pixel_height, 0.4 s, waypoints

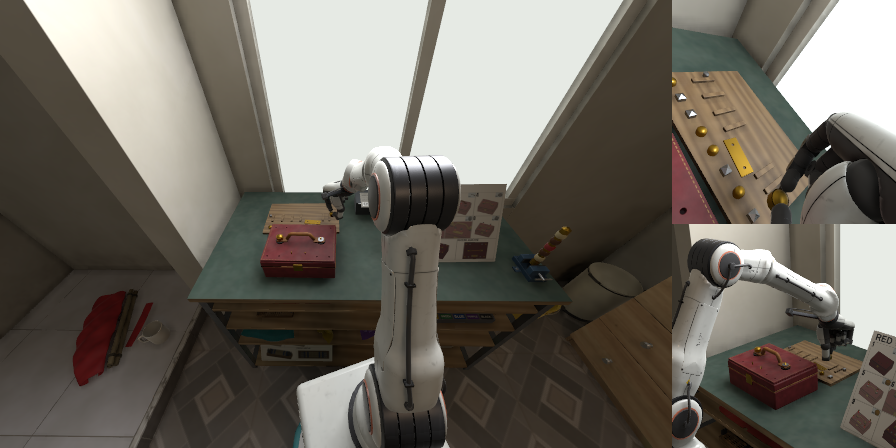R -11 612 734, -2 100 3, -45 -3 89, 7, tips 24 47 155, 26 85 157, 9 64 89, -14 60 80, -31 59 72. Base. Camera 709, 0 68 74, 100 0 0

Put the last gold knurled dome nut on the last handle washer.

R325225130498483500493t501504499i501496498m500500500r500500500l501500500 B500500500
